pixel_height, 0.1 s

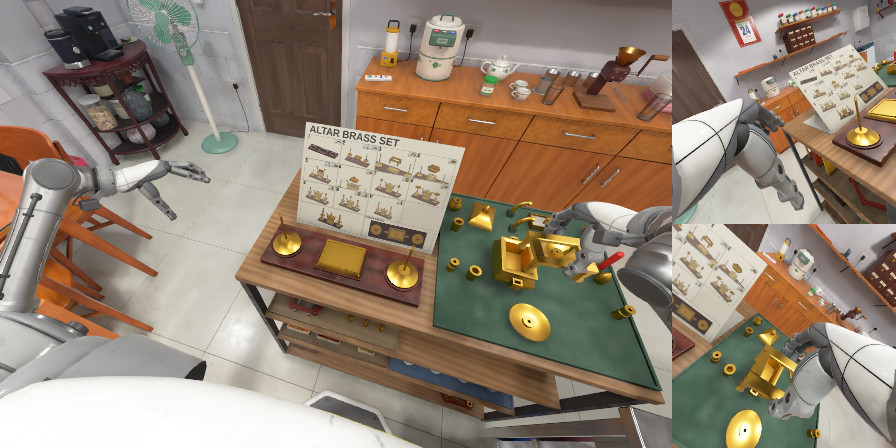R 424 418 278, 3 100 1, 22 -2 97, 68, tips 12 8 134, 25 93 135, 7 93 135, -11 46 60. L -374 474 475, 44 89 12, -55 37 -75, 104, tips 9 10 133, 25 -112 135, 6 -113 135, -11 -113 131. Base. Camera 652, 0 77 63, 100 0 0

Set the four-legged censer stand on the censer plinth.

R527236235500501500485t501525497i499488500m500488498r500499500 L187196177500500500500 B500500500
